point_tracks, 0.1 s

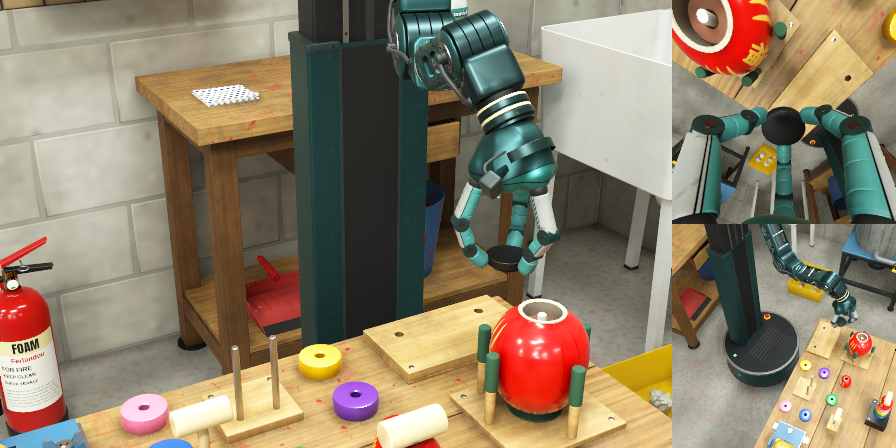R 199 34 1036, 2 91 41, -58 -33 75, 43, tips 0 -30 152, 25 15 152, -27 15 152. Base. Camera 604, -2 -91 -42
0: (512.5, 155.4, 0.987)
1: (526.0, 262.0, 1.013)
2: (486.8, 243.0, 1.060)
3: (0.000, -0.030, 0.152)
4: (0.025, 0.015, 0.152)
5: (-0.027, 0.015, 0.152)
base: (0.000, 0.000, 0.000)

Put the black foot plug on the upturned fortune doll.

0: (528.8, 150.2, 0.937)
1: (537.4, 260.1, 0.969)
2: (505.3, 244.7, 1.005)
3: (0.000, -0.016, 0.148)
4: (0.010, 0.006, 0.146)
5: (-0.011, 0.006, 0.145)
